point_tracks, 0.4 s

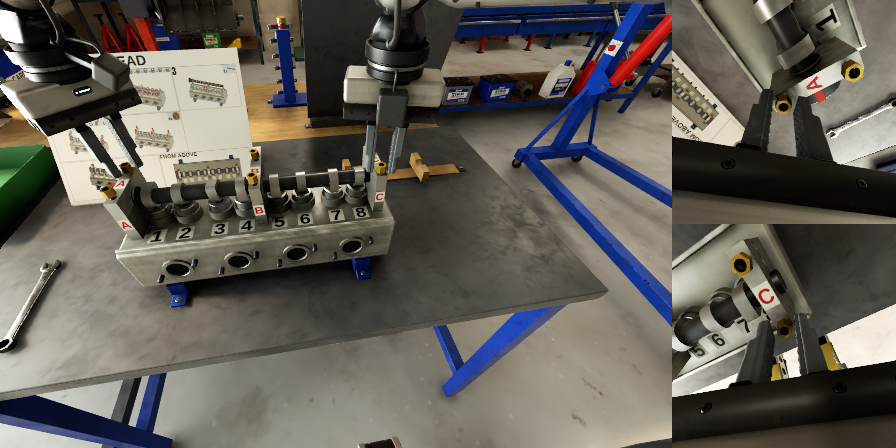R 66 -90 406, 0 69 72, 99 8 -8, 21. L -311 -89 406, 0 69 72, -57 59 -57, 21. Base. Head -9 46. Camera 433, 0 -69 -72
0: (393.0, 72.6, 0.320)
1: (366.5, 160.7, 0.408)
2: (394.6, 162.5, 0.405)
10: (64.3, 73.2, 0.320)
11: (107.4, 169.0, 0.394)
12: (135.7, 155.9, 0.418)
base: (0.000, 0.000, 0.000)
head: (-0.161, 0.804)

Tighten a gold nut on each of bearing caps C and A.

0: (392.8, 72.7, 0.320)
1: (372.1, 167.7, 0.396)
2: (388.3, 155.9, 0.417)
10: (64.7, 73.4, 0.320)
11: (119.9, 170.1, 0.393)
12: (124.3, 155.1, 0.420)
